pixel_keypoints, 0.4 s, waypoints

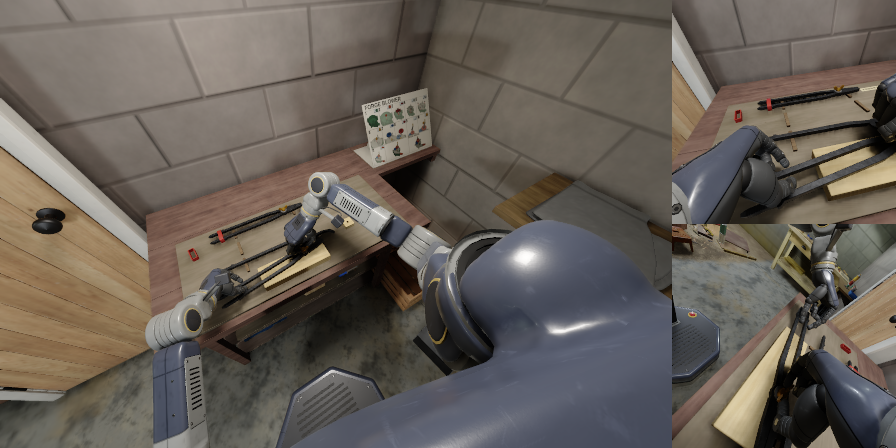R -105 82 728, 6 60 80, -82 48 -31, 7, tips 15 31 106, 18 63 107, 6 43 74, -10 40 66, -22 39 60. L -277 175 652, 39 31 87, 62 61 -50, 6, tips 15 -32 124, 16 -62 125, 6 -43 75, -10 -40 66, -22 -40 60. Base. Camera 668, 0 -64 -77

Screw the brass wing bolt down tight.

R460504500469533501465538502t515507497i498497500m500500500l500500500 L368583500408595497403582504t497506501i500500500m500500500r500501500l500500500 B500500500
